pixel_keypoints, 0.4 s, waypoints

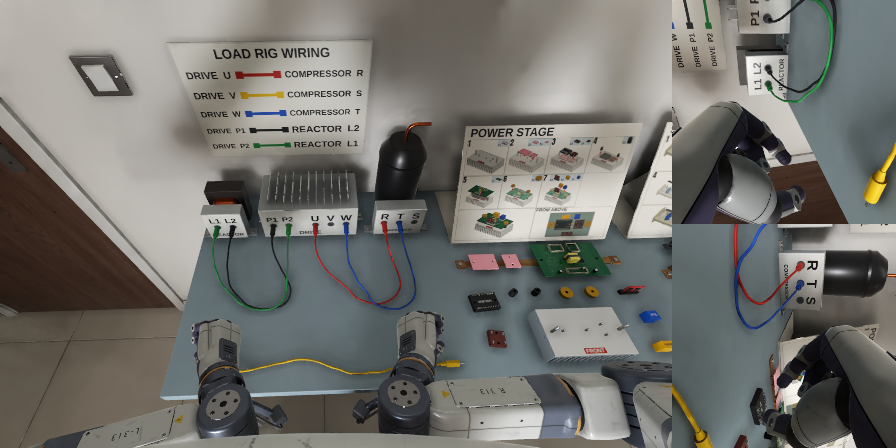R 193 219 624, 72 20 67, -27 -81 52, 12, tips 15 28 124, 16 66 125, 6 43 74, -10 40 66, -21 39 59. L -254 233 612, -73 24 64, -20 82 -53, 12, tips 15 -28 124, 15 -66 125, 6 -44 74, -10 -40 66, -22 -40 59. Base. Head 0 52. Camera 707, 0 -61 -79

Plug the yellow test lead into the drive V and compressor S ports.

R581689535619709511616688507t500499500i500499500m500500500r500500499l499500500 L410699536371726510375700510t500500500i500500500m500500500r500500500l500500500 B500500500 E500500
